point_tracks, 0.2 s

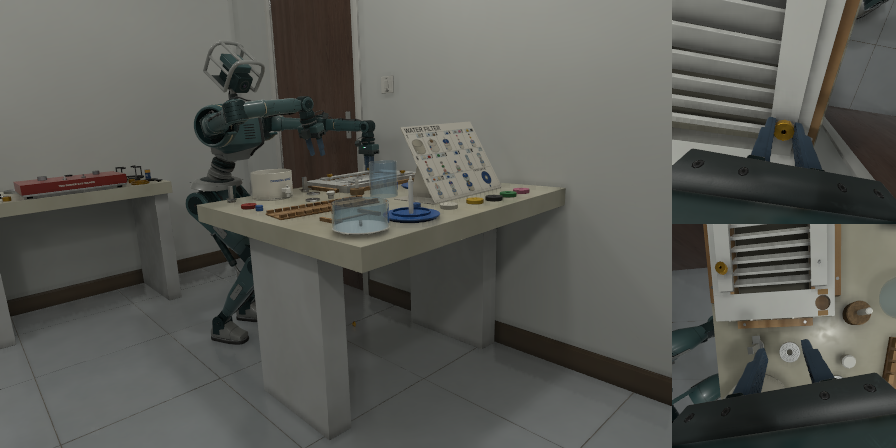R -79 -301 1981, 24 87 43, 76 11 -64, 48. L 170 -282 2386, 6 97 23, -58 -15 80, 24. Base. Camera 1055, -6 -97 -22
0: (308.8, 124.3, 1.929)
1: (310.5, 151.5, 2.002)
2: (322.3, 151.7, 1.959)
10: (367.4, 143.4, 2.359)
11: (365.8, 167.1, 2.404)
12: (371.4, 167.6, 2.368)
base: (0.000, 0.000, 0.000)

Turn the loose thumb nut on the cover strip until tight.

0: (308.8, 124.1, 1.929)
1: (310.6, 151.4, 2.002)
2: (322.4, 151.5, 1.959)
10: (367.5, 143.4, 2.358)
11: (368.2, 167.1, 2.395)
12: (369.0, 167.5, 2.376)
